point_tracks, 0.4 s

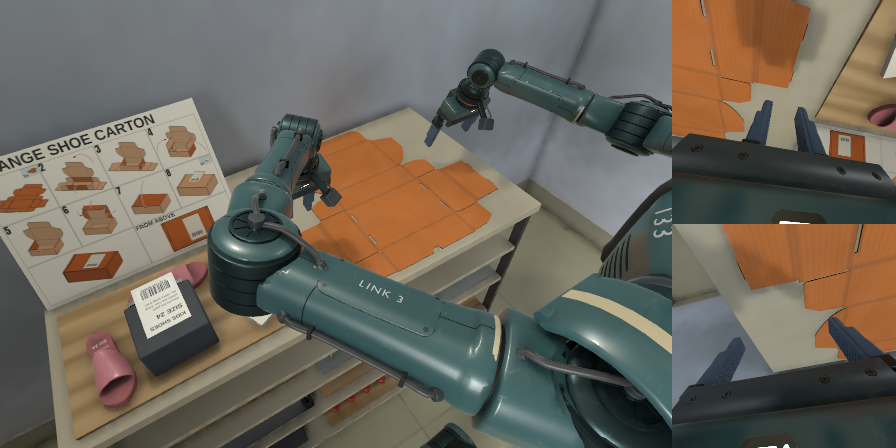R 282 -229 1029, -14 44 89, -86 39 -33, 110. L -76 -32 821, -9 50 86, -86 39 -32, 31. Base. Camera 696, -4 -68 -73
0: (467.1, 98.3, 0.923)
1: (466.5, 124.2, 1.051)
2: (426.7, 140.6, 1.008)
10: (297.7, 170.1, 0.717)
11: (285.9, 211.7, 0.813)
12: (308.4, 202.1, 0.829)
base: (0.000, 0.000, 0.000)

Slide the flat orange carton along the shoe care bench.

0: (467.2, 98.3, 0.923)
1: (466.5, 124.3, 1.051)
2: (426.7, 140.6, 1.008)
10: (297.4, 168.1, 0.770)
11: (284.9, 204.7, 0.868)
12: (306.0, 195.9, 0.884)
